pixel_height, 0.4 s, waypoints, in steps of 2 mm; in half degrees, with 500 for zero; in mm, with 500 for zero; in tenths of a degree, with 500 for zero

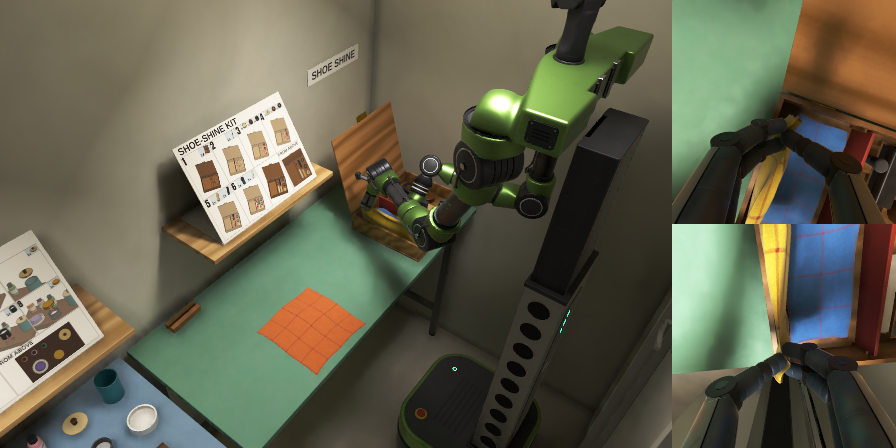R 275 1264 1444, -2 100 2, 62 0 78, 0, tips 0 -5 141, 12 6 144, -12 6 144. L 122 1265 1565, -26 96 11, 39 0 92, 0, tips 0 5 142, 12 -6 144, -12 -6 144. Base. Camera 2240, 0 66 75, 100 0 0

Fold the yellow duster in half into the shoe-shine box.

R414226480495500500500t500516490i500486493m500486493 L369204480498502504500t500484491i500513494m500514493
